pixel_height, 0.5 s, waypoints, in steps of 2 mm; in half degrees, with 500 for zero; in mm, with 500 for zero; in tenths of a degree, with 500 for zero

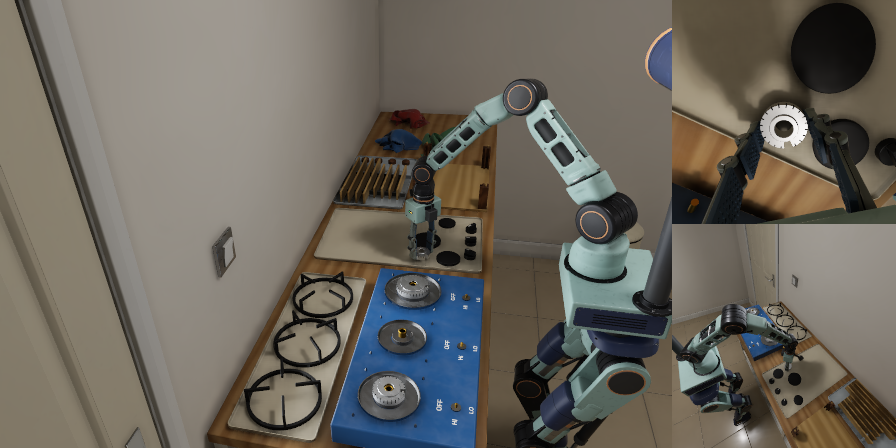R 224 996 1479, 0 100 0, 86 0 50, 53. Base. Camera 1886, -3 51 86, 100 5 0

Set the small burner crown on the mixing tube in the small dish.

R419243479500479499491 B500500500
